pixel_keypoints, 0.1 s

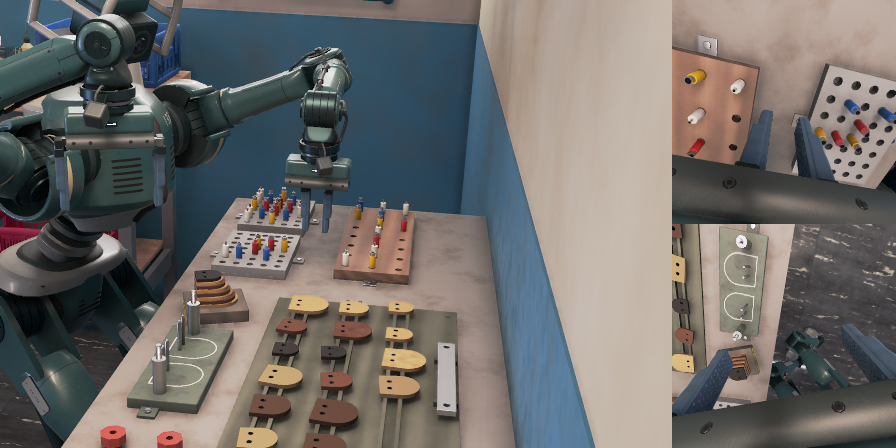R -299 -35 1234, -4 94 33, -96 5 -28, 110. L -36 1 1642, -5 94 34, -99 -9 8, 24. Base. Camera 640, 4 -94 -33

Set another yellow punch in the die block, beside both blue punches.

R273329500 L509406495494501495518505495 B500500500
